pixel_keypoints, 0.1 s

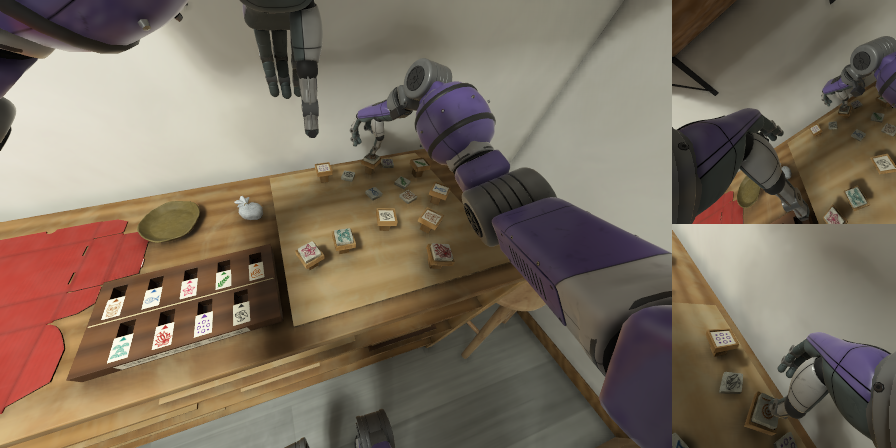R 82 -222 633, -7 58 81, -71 -60 37, 42, tips 15 18 124, 24 75 126, 6 75 125, -10 40 65. L -44 -152 284, 0 64 77, 28 74 -62, 96, tips 15 12 123, 21 -106 124, 4 -106 125, -13 -107 122. Base. Head -16 50. Camera 1229, 0 -64 -77

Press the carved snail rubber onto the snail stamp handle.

R537327519537397514519380518t500499500i500501500m500500500r500500500 L449120499 B500500500
